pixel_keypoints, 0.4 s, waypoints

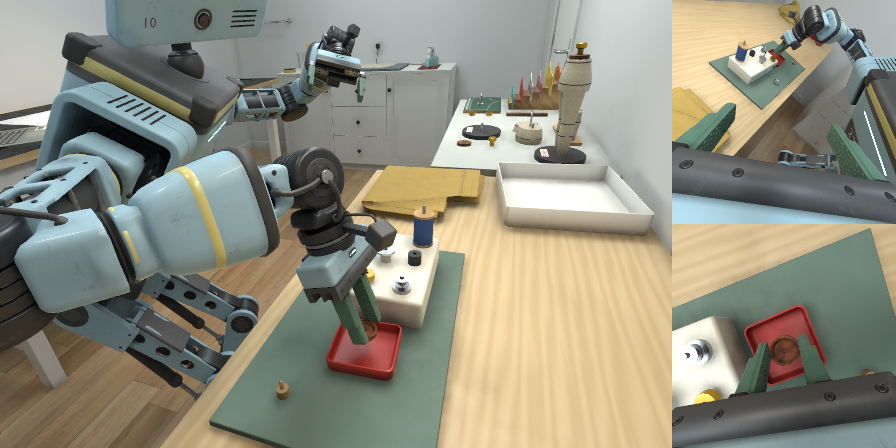R 38 133 520, 36 89 29, -46 43 -78, 34. L -1 -314 924, -3 80 -60, -97 -17 -17, 110. Camera 420, -6 -89 -45

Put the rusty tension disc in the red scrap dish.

R498560530536657520523689537 L500258500
